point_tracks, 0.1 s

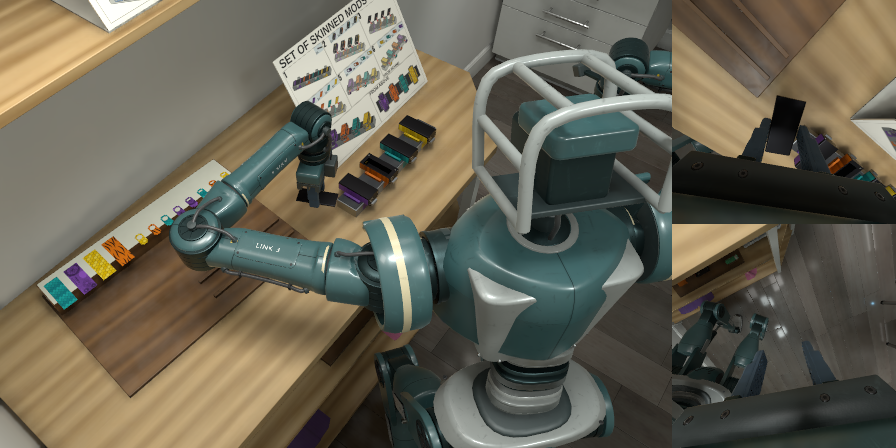R 508 -156 1186, 3 59 80, 76 -54 36, 50. L -40 -64 1262, 3 60 80, 22 -79 58, 37. Base. Camera 1876, -3 -60 -80
0: (609.6, 99.3, 1.089)
1: (578.7, 153.6, 1.173)
2: (599.8, 136.6, 1.198)
10: (312.8, 153.7, 1.166)
11: (319.1, 182.6, 1.279)
12: (312.7, 203.1, 1.245)
base: (0.000, 0.000, 0.000)

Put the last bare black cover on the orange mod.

0: (609.7, 99.3, 1.089)
1: (578.8, 153.7, 1.173)
2: (599.8, 136.6, 1.198)
10: (333.2, 140.4, 1.185)
11: (339.1, 170.6, 1.297)
12: (330.4, 188.8, 1.267)
